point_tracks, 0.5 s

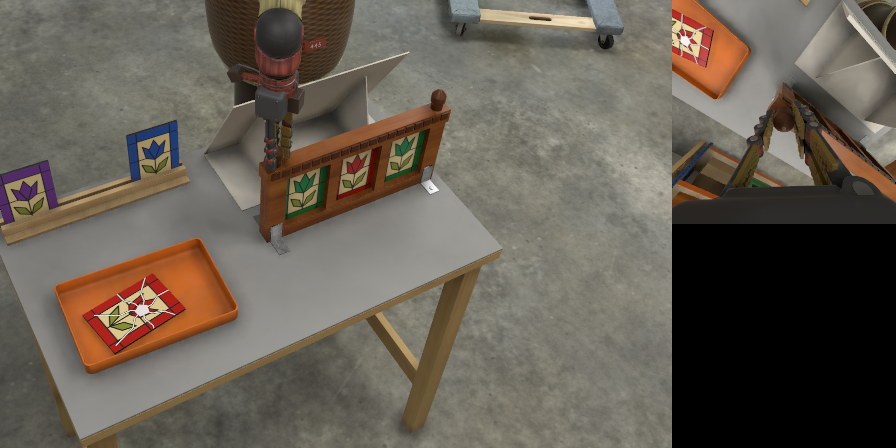R -117 -133 1589, -8 66 74, 32 -69 65, 29. Base. Camera 1354, 9 -65 -75
0: (275.6, 105.0, 1.500)
1: (269.2, 161.5, 1.573)
2: (278.6, 145.2, 1.605)
base: (0.000, 0.000, 0.000)

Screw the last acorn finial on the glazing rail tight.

0: (275.5, 105.2, 1.499)
1: (268.8, 153.2, 1.588)
2: (279.3, 153.6, 1.589)
